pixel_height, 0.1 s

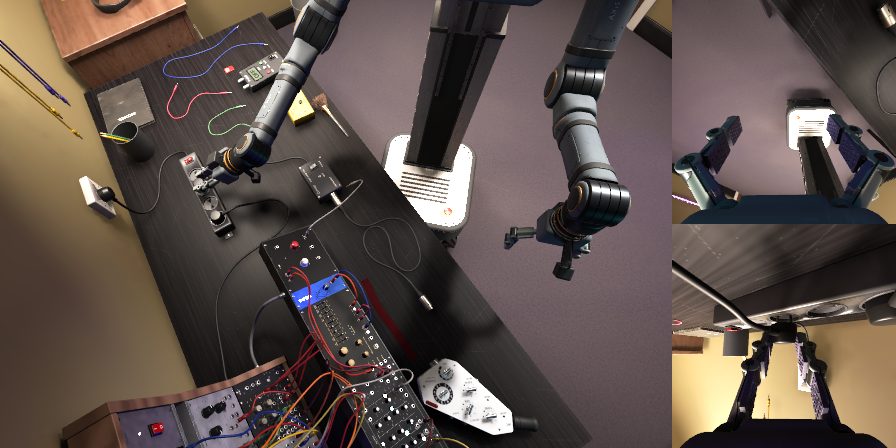R -433 843 502, -81 59 0, -1 -1 -100, 30. L 372 766 255, 0 100 0, -97 0 25, 106. Camera 920, -7 92 39, 100 7 0

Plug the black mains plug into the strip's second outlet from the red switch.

R201181074500500500490 L534250154500500500500
